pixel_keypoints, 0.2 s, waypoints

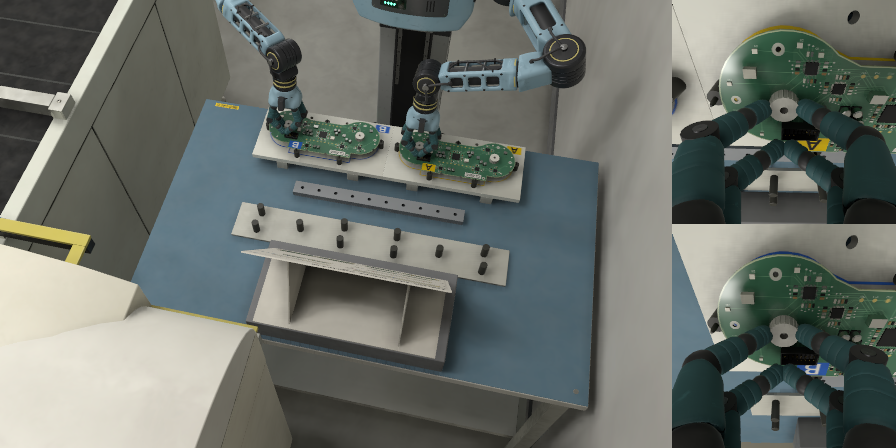R -131 -260 1832, -2 68 73, 98 15 -12, 17, tips 18 -16 130, 19 17 131, -19 4 127, -19 -6 127. L 216 -196 1784, -2 68 73, 98 15 -12, 18, tips 20 17 131, 19 -17 131, -19 -6 127, -19 6 127. Base. Camera 1526, -3 -50 -86

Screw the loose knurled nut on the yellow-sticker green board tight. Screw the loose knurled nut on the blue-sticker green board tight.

R450300499445351500452356499t501522490i500466480m500478486r500522486 L587332499583389500575384501t499485495i500522490m500510494r500490495
